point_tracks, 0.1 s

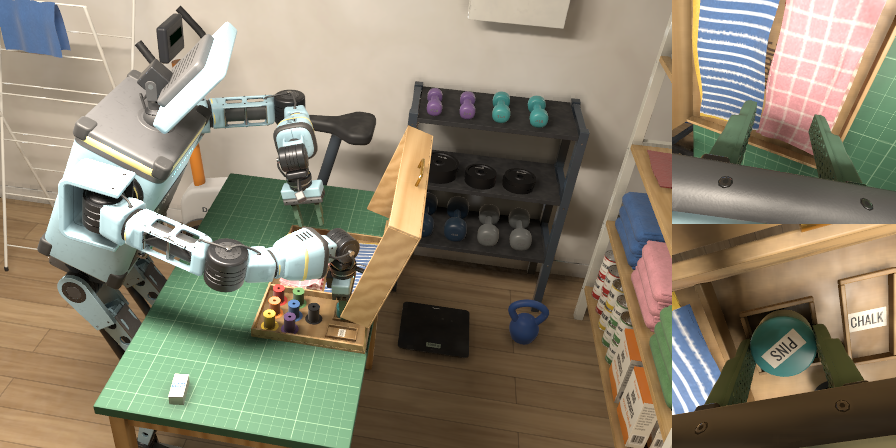R 27 225 1857, 7 82 57, -17 57 -81, 53. L -72 -8 1970, 20 82 53, -96 8 25, 50. Base. Camera 1280, 4 -82 -57
0: (342.6, 271.8, 1.789)
1: (347.3, 297.8, 1.886)
2: (343.0, 315.9, 1.827)
10: (300.0, 184.4, 1.906)
11: (298.1, 221.0, 1.979)
12: (321.5, 219.1, 1.962)
base: (0.000, 0.000, 0.000)

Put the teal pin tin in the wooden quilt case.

0: (342.7, 272.4, 1.789)
1: (347.2, 298.6, 1.886)
2: (343.0, 316.1, 1.829)
10: (300.1, 184.5, 1.906)
11: (298.1, 221.1, 1.979)
12: (321.6, 219.2, 1.962)
